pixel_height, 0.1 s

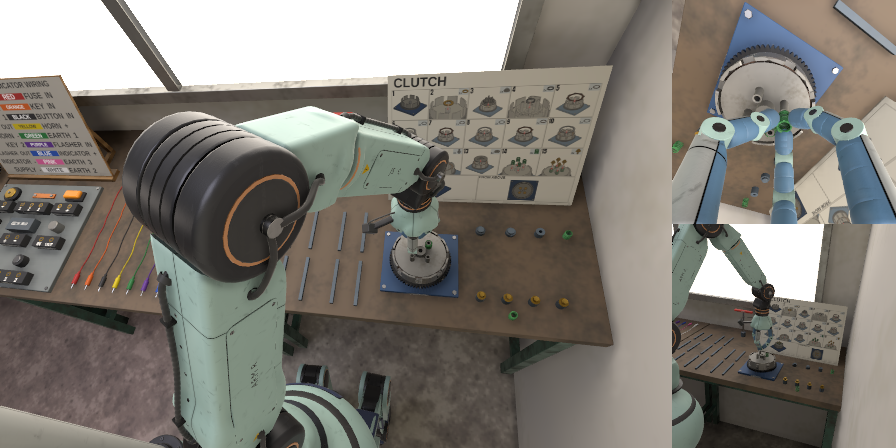R 38 701 338, 0 100 1, 15 0 99, 11, tips 0 -14 146, 12 7 146, -11 7 146. Base. Camera 810, -16 87 47, 98 18 0

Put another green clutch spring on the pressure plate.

R413237103500500500489t500505498i494497497m507496497 B500500500
